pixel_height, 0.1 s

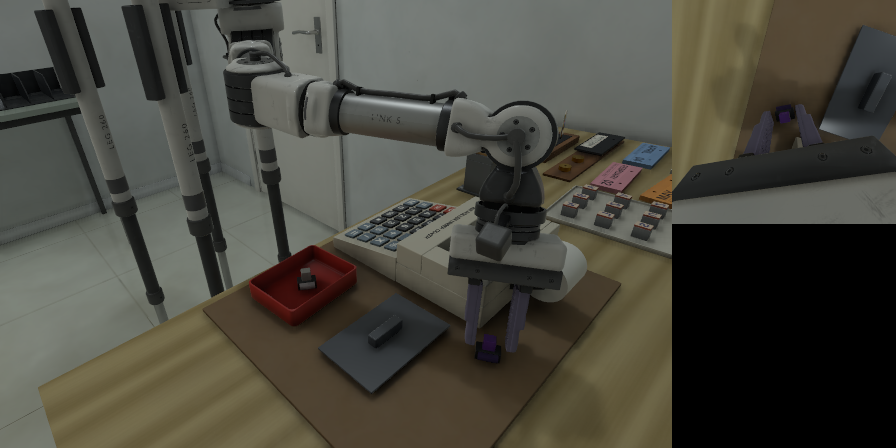R 158 356 346, -9 96 -27, -96 -1 29, 33. Base. Camera 397, -3 50 87, 100 5 0

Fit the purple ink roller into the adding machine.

R489337036500500500467 B500500500
